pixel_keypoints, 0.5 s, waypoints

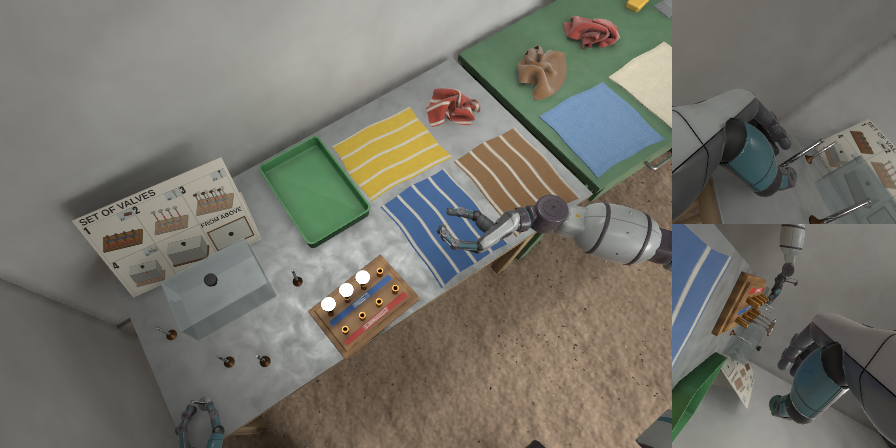R 303 -4 1188, -89 -38 24, -44 82 -35, 41, tips 21 27 153, 30 88 155, 6 89 154. L -353 487 1152, -18 -83 52, 98 -19 2, 29, tips 21 -33 153, 30 -82 155, 5 -82 154. Base. Camera 1268, -6 -42 -91

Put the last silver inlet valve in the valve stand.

R654522500616480501606512499t500500500 L365845505373768505357773505t501498499i500504499m500501500
